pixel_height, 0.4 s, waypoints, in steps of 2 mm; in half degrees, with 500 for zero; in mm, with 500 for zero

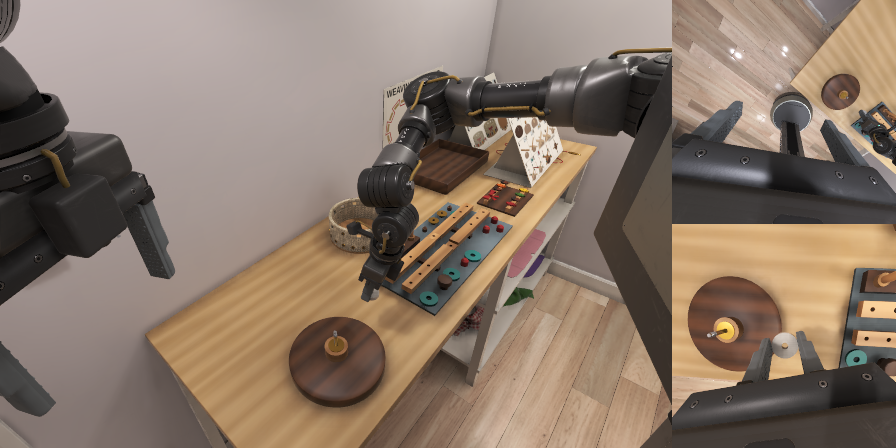R 46 612 599, -22 97 12, 46 0 89, 35. L -179 201 177, 0 100 0, 28 0 96, 110. Camera 1552, -3 58 82, 100 5 0

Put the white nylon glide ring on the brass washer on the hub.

R341318476500479500466 L104318676
